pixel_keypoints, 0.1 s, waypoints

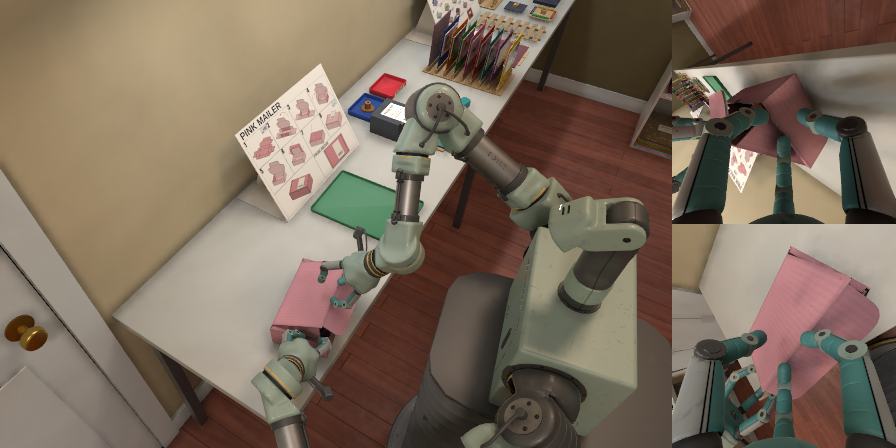R -6 145 1155, -57 39 72, 76 58 29, 45, tips 0 -31 147, 25 15 146, -26 16 147. L -60 278 1135, 20 -6 98, -20 97 10, 37, tips 0 26 147, 22 -16 147, -22 -13 146. Base. Camera 1105, 0 -66 -75

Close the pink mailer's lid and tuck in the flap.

R523571514482585514505609514t500500500i501499500m499500500 L459709508473697506476671508t500500500i498518496m499504501 B499500500
